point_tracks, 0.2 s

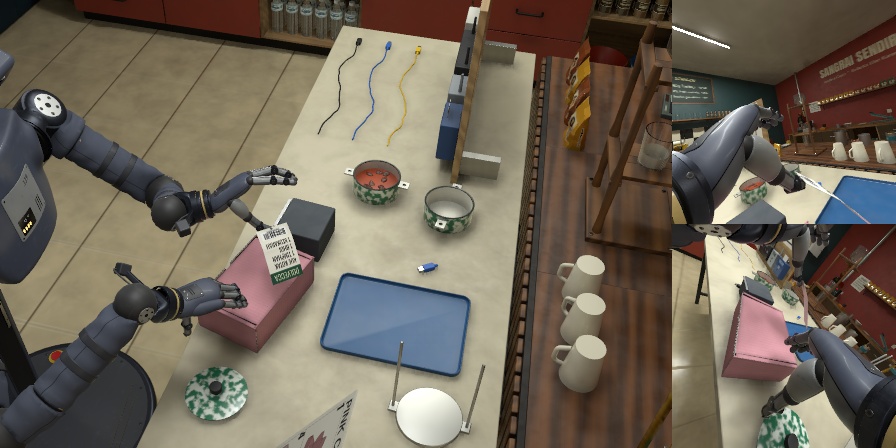R -248 176 1483, 15 55 82, 77 -59 26, 96, tips 15 -13 123, 21 106 124, 2 100 127, -13 107 122, -28 104 102. L -115 -37 1512, 89 35 28, -43 86 28, 96, tips 15 8 123, 21 -106 124, 4 -106 126, -12 -106 122, -28 -105 102. Base. Camera 1280, 3 -72 -69
0: (192.3, 282.0, 1.385)
1: (186.8, 329.4, 1.468)
2: (233.9, 293.3, 1.498)
3: (0.015, -0.013, 0.123)
4: (0.021, 0.106, 0.124)
5: (0.002, 0.100, 0.127)
6: (-0.013, 0.107, 0.122)
7: (-0.028, 0.104, 0.102)
10: (223.1, 182.9, 1.478)
11: (266.8, 229.1, 1.528)
12: (290.1, 179.7, 1.495)
13: (0.015, 0.008, 0.123)
14: (0.021, -0.106, 0.124)
15: (0.004, -0.106, 0.126)
16: (-0.012, -0.106, 0.122)
17: (-0.028, -0.105, 0.102)
base: (0.000, 0.000, 0.000)

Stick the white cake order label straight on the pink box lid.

0: (204.9, 283.2, 1.348)
1: (200.0, 329.5, 1.436)
2: (241.7, 286.2, 1.470)
5: (0.004, 0.106, 0.126)
7: (-0.028, 0.104, 0.103)
10: (215.8, 192.8, 1.475)
11: (262.6, 234.8, 1.530)
12: (282.3, 184.3, 1.495)
13: (0.016, 0.008, 0.123)
14: (0.021, -0.106, 0.125)
15: (0.004, -0.105, 0.125)
16: (-0.012, -0.107, 0.122)
